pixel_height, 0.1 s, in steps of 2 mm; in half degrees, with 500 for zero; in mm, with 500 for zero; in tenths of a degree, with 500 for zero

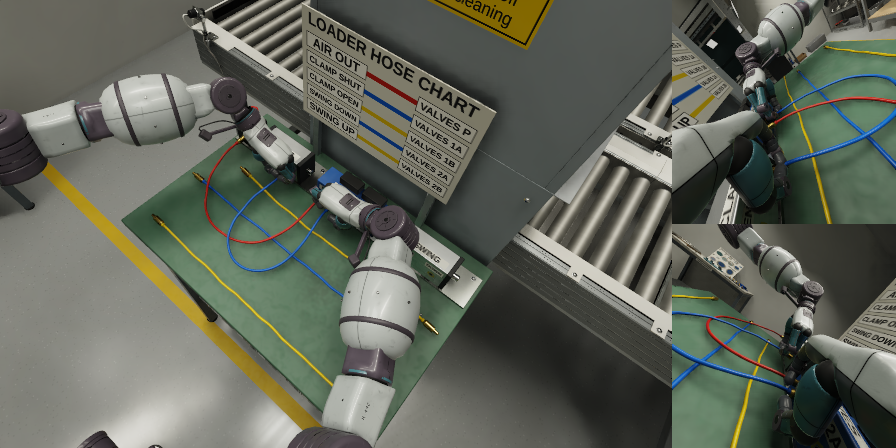R 23 854 538, -23 91 36, -64 -41 65, 8, tips 24 38 133, 26 79 135, 9 54 93. L -98 855 641, 15 99 3, -83 11 55, 0, tips 24 -51 133, 28 -65 134, 9 -56 79. Base. Camera 1746, 5 86 51, 100 -6 0

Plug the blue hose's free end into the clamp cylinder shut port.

R325211446t500500500i500500500m500500500 L280177445500500500501t500511501i499489500m500501511 B500500500
